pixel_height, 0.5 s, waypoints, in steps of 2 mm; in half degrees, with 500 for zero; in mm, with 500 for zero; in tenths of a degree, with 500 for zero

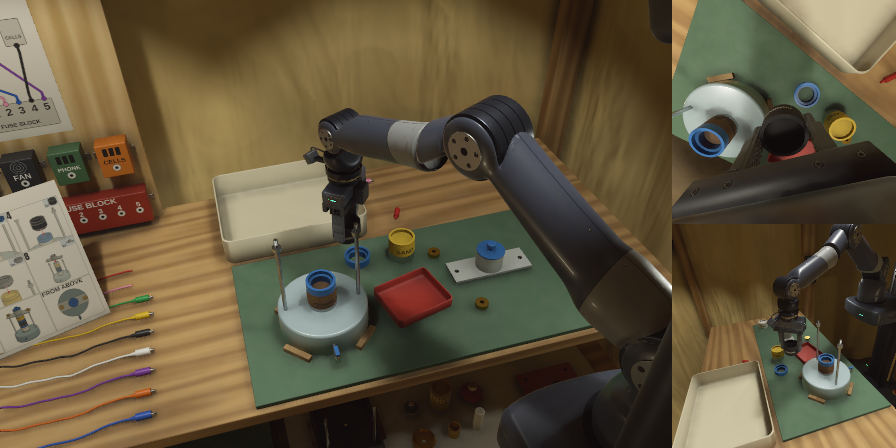R -18 802 955, 0 100 0, 40 1 92, 57. Base. Camera 1761, -3 64 77, 100 5 0

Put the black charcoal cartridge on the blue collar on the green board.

R356234447501500500492 B500500500
